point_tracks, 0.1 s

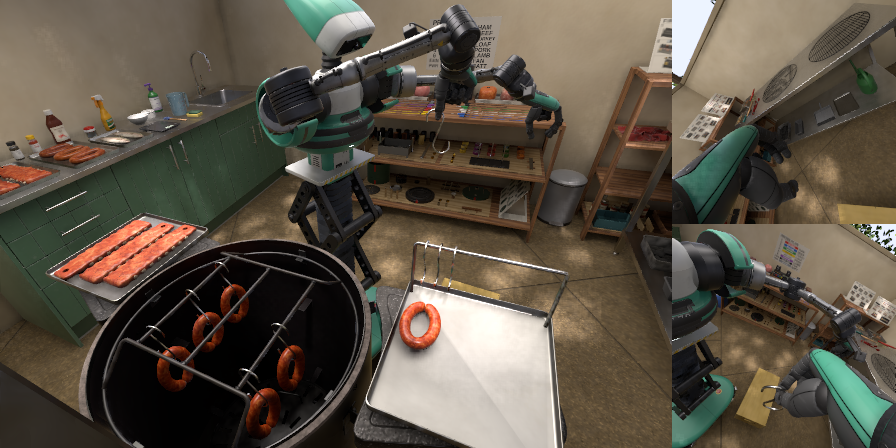R 250 -268 813, -10 75 65, 55 -50 67, 0, tips 14 43 124, 16 53 125, 6 44 65, -10 42 58, -22 41 53. L 606 -268 995, 21 74 64, -98 12 18, 31, tips 15 -24 125, 24 -70 125, 6 -70 125, -10 -40 66, -21 -39 60. Base. Camera 1566, -6 -83 -56
0: (454.8, 59.5, 0.735)
1: (436.9, 113.7, 0.806)
2: (439.7, 111.4, 0.820)
3: (0.014, 0.043, 0.124)
4: (0.016, 0.053, 0.125)
5: (0.006, 0.044, 0.065)
6: (-0.010, 0.042, 0.058)
7: (-0.022, 0.041, 0.053)
10: (547.4, 92.5, 0.918)
11: (530.1, 134.0, 0.999)
12: (548.9, 131.1, 0.990)
13: (0.015, -0.024, 0.125)
14: (0.024, -0.070, 0.125)
15: (0.006, -0.070, 0.125)
16: (-0.010, -0.040, 0.066)
17: (-0.021, -0.039, 0.060)
base: (0.000, 0.000, 0.000)

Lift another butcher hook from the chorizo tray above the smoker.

0: (456.1, 60.0, 0.737)
1: (438.1, 114.0, 0.808)
2: (440.9, 111.7, 0.822)
3: (0.015, 0.048, 0.122)
4: (0.017, 0.047, 0.123)
5: (0.006, 0.044, 0.066)
6: (-0.010, 0.042, 0.059)
10: (547.3, 92.4, 0.918)
11: (530.1, 134.0, 0.999)
12: (548.9, 131.1, 0.990)
13: (0.015, -0.023, 0.125)
14: (0.024, -0.071, 0.125)
